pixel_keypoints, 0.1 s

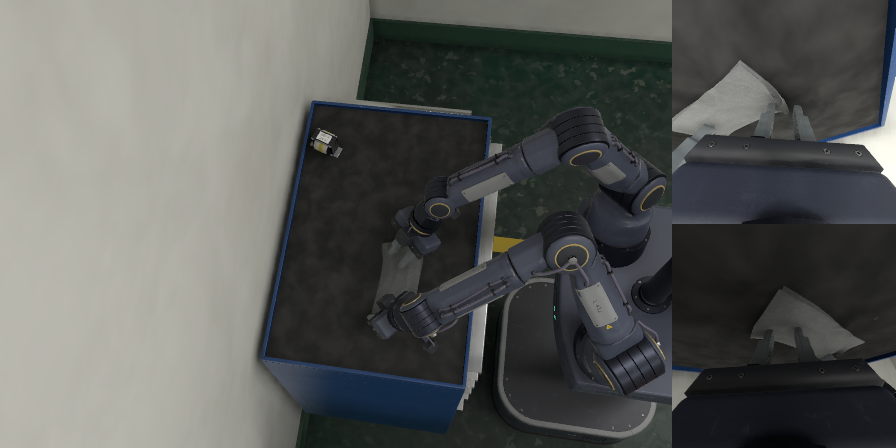R 146 76 1744, -34 59 74, 54 76 -36, 29. L 96 204 1689, -33 11 94, -76 56 -33, 26. Camera 1667, -8 -38 -92

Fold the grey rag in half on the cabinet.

R583497492554527494568557492 L563632485533645485549622487
